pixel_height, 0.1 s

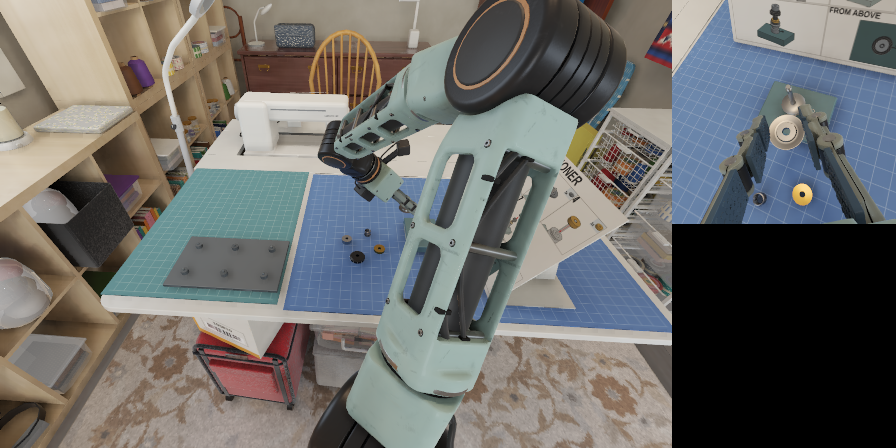R 174 466 608, 60 72 34, 50 0 -87, 34. Base. Camera 615, 0 66 75, 100 0 0

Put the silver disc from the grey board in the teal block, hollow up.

R416201144501507500494 B500500500
